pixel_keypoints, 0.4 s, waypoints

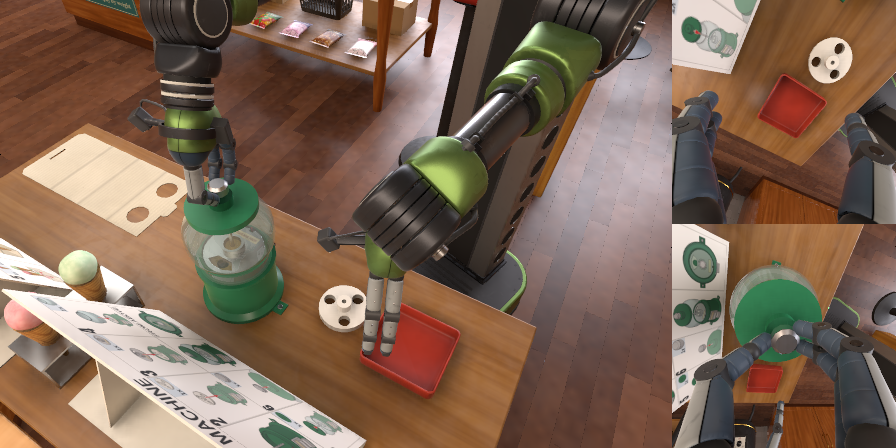R -171 -55 661, 3 53 85, 18 -83 52, 22, tips 0 -20 145, 12 18 146, -12 19 146. L 58 99 632, -5 69 72, 8 -71 70, 126, tips 0 75 145, 12 -74 147, -12 -74 147. Base. Camera 1502, 0 -67 -75

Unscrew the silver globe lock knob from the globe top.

R376346510388447512377434489t500536479i500473487m500472487 L553518500542545500541677500 B500500500
